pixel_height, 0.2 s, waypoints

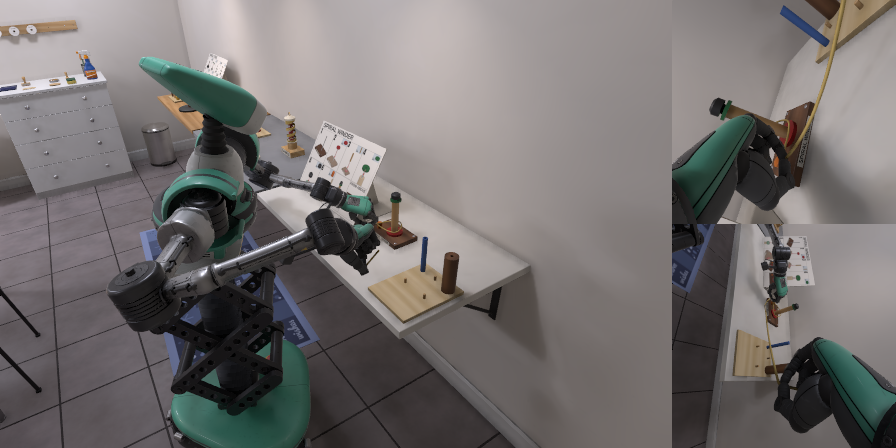R 43 567 752, 46 88 7, 2 -9 100, 0, tips 17 40 107, 19 53 109, 7 45 63, -10 43 56, -22 42 51. L 84 793 1293, 36 89 28, -91 27 31, 0, tips 18 -39 106, 19 -51 108, 7 -45 63, -10 -43 56, -22 -42 51. Base. Camera 840, -2 52 86, 100 4 0

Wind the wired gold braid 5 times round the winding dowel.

R359324173498498517500t501512492i503489492r500500500l501498502 L378234036498496492500t501492495i502508495m500500500r500500500l500500500 B500500500
